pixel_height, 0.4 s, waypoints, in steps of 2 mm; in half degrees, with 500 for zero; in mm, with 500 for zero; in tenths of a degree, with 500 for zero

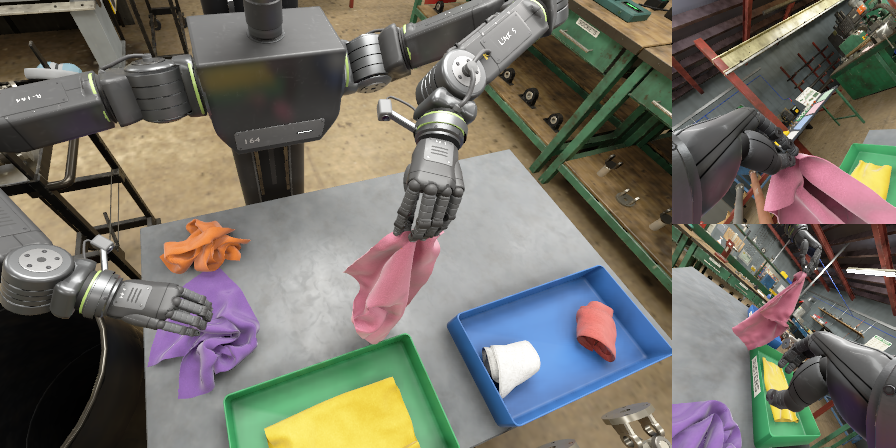R -185 535 172, 44 90 -3, 89 -44 -8, 32, tips 13 17 104, 17 62 105, 3 62 105, -11 62 102, -23 64 92. L 116 345 223, -13 83 -53, 20 55 81, 0, tips 11 -33 105, 21 -38 104, 1 -41 106, -11 -38 102, -23 -40 92. Base. Camera 1563, 7 83 55, 100 -8 0

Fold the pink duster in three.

R195304517499500500500 L405219612499500500501t504482492i496507497m502506496r500500500l500500500 B416527502
